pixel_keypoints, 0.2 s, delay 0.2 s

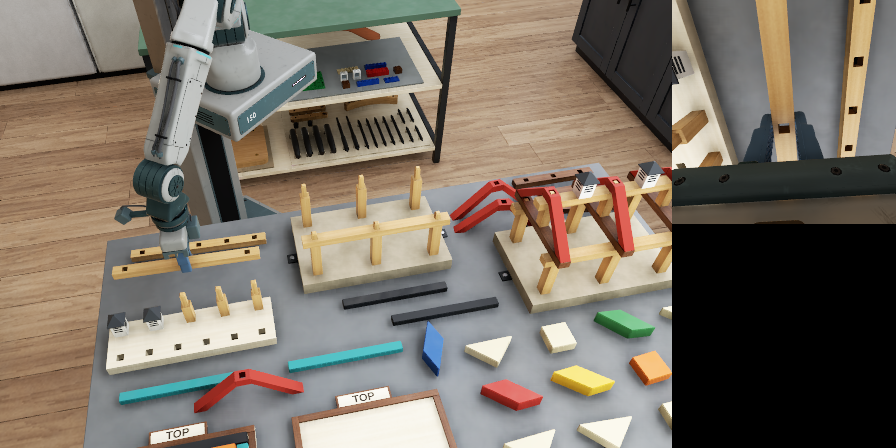R -310 77 1178, 3 69 72, -16 -71 68, 22. Base. Camera 1816, -4 -69 -73

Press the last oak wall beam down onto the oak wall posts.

R377447482388516490387506478 B500500500
